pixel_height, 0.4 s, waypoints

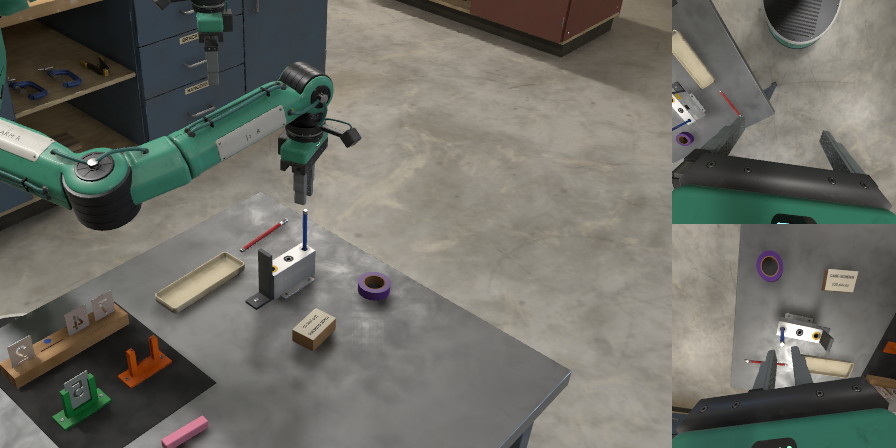R -27 797 1205, 0 100 -1, -34 -1 -94, 22. L -224 687 1494, 0 100 0, -18 0 98, 110. Camera 983, 2 58 81, 100 -4 0

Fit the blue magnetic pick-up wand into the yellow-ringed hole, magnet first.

R303222119500500500500 L211065296500500500500
